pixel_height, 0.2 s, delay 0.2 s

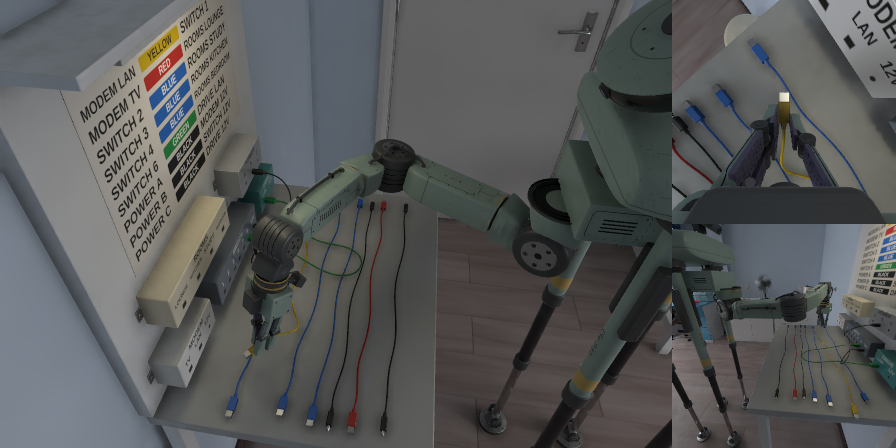R -150 818 569, -20 96 -18, -68 0 74, 14. Base. Camera 894, 0 67 75, 100 0 0

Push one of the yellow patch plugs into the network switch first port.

R262319082500534500486 B500500500
